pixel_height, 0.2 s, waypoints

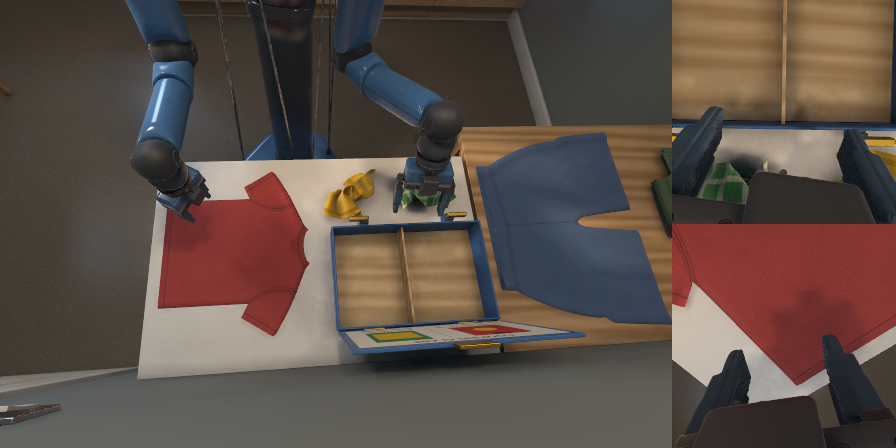R -282 792 302, 1 100 0, -41 0 -91, 60. L 247 732 288, 3 90 -42, -99 7 9, 94. Base. Camera 947, 7 95 31, 100 -7 0

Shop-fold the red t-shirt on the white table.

R188202159500486501500 L417205225495500500500
